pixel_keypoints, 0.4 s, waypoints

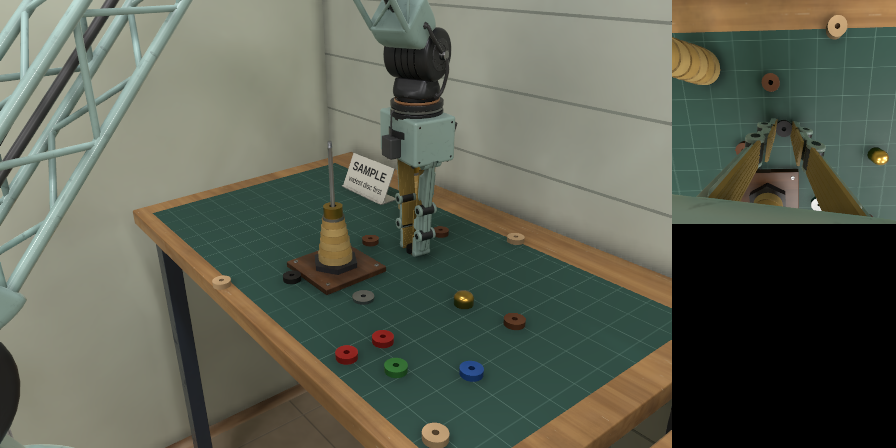R 147 27 1155, 4 91 42, 43 36 -83, 29. Camera 1343, -4 -91 -42

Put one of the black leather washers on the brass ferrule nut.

R554317430546415429562423438
